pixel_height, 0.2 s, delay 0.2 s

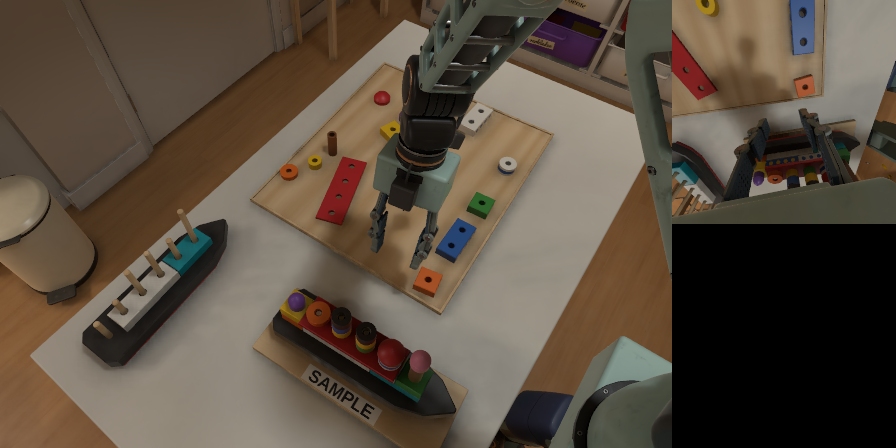R 80 648 386, -8 98 -16, 88 0 -47, 54. Base. Camera 767, -2 83 55, 100 2 0

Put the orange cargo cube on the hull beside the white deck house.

R431261082498498500500 B500500500
